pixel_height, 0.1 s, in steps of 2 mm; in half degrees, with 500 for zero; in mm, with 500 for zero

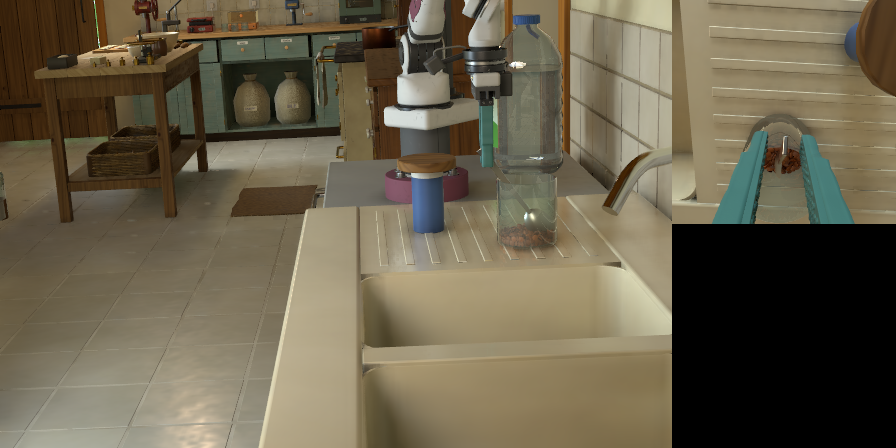R 223 320 1645, 0 100 0, 6 0 100, 26. Camera 1329, -1 25 97, 100 5 0

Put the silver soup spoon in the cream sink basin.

R486156505499500500474
